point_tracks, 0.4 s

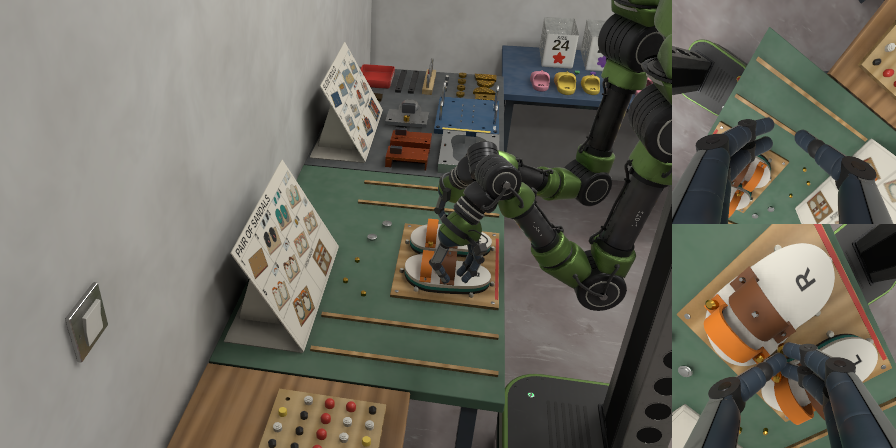R 302 8 1837, 0 83 56, 75 37 -55, 0, tips 0 -6 144, 12 8 147, -12 3 145. L 250 107 1469, 0 83 56, -94 18 -27, 23, tips 0 20 145, 12 -19 147, -12 -19 146. Base. Camera 1139, 0 -83 -56
0: (454.0, 187.1, 1.770)
1: (446.4, 224.7, 1.842)
2: (452.8, 227.6, 1.831)
3: (0.000, -0.006, 0.144)
4: (0.012, 0.008, 0.147)
5: (-0.012, 0.003, 0.145)
10: (459.3, 226.6, 1.402)
11: (444.6, 275.9, 1.463)
12: (462.8, 271.8, 1.474)
13: (0.000, 0.020, 0.145)
14: (0.012, -0.019, 0.147)
15: (-0.012, -0.019, 0.146)
base: (0.000, 0.000, 0.000)

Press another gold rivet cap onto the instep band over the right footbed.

0: (454.3, 189.6, 1.774)
1: (447.0, 227.1, 1.846)
2: (453.3, 230.0, 1.835)
3: (0.000, 0.002, 0.140)
4: (0.012, -0.002, 0.143)
5: (-0.012, 0.001, 0.144)
10: (459.2, 226.6, 1.402)
11: (444.5, 275.9, 1.463)
12: (462.7, 271.8, 1.475)
13: (0.000, 0.021, 0.145)
